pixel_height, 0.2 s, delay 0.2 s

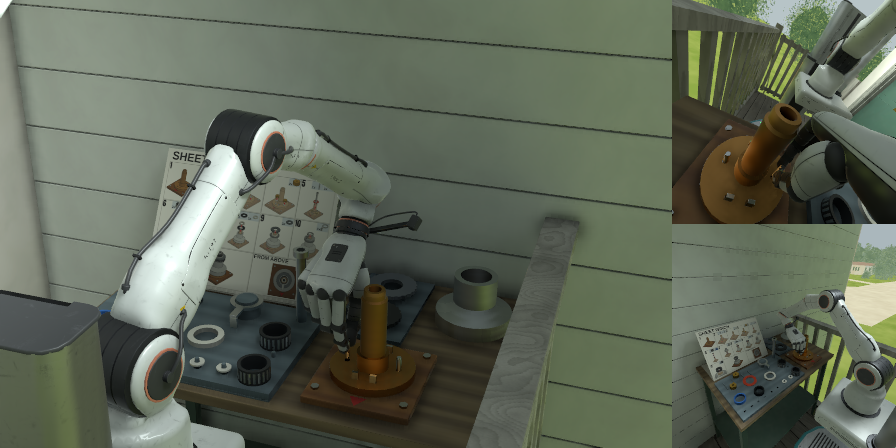R 25 879 1400, 6 99 -12, -50 -7 -87, 0, tips 22 54 176, 23 80 178, 10 64 89, -15 61 79, -31 60 72. Base. Camera 952, 0 42 91, 100 -1 0

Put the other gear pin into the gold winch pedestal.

R346341069498500501500t502509497i501491497m500500500r500500500l501500500 B500500500
